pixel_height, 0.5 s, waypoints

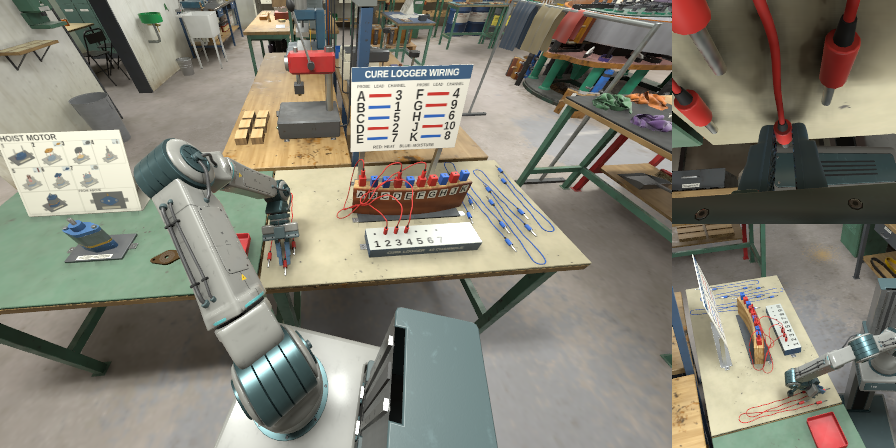R -165 657 448, 12 71 -69, 99 -1 16, 12. Base. Head -77 47. Camera 680, 0 73 68, 100 0 0

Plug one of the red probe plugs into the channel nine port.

R280245121521504500488 B500500500
